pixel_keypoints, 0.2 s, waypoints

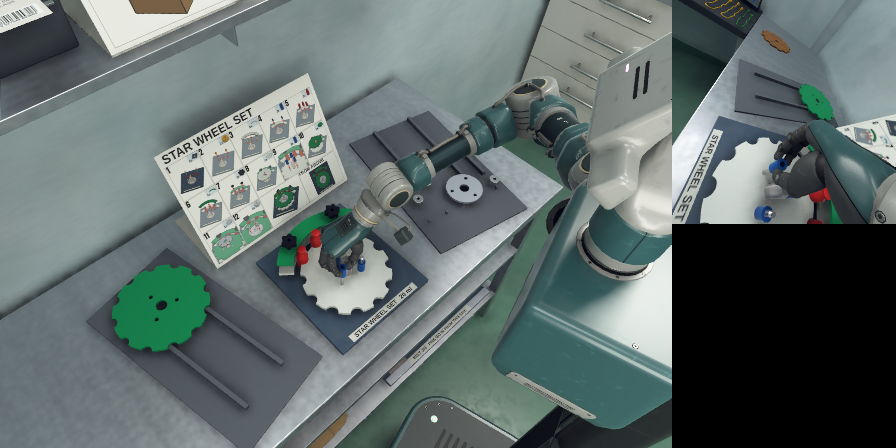R 14 93 1098, 1 63 78, -92 31 -24, 10, tips 15 33 124, 24 58 125, 6 58 124, -10 43 57, -22 42 51. Base. Camera 1812, 1 -59 -80

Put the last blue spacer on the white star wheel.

R505513502510562501501565503t500506499i499495498m500498499r500500500l500500500 B500500500
